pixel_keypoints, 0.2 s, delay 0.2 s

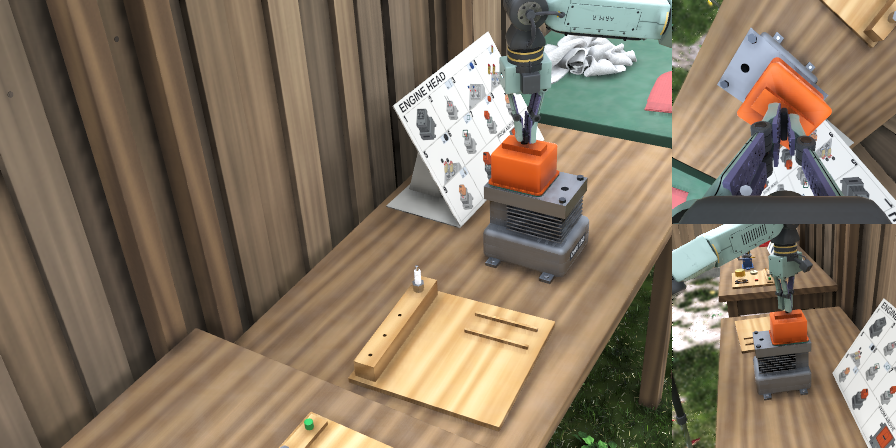R 357 -176 1650, 11 82 56, -99 13 0, 7. Base. Camera 1088, -11 -82 -56

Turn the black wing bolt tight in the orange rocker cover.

R687272501690362497681358505 B500500500
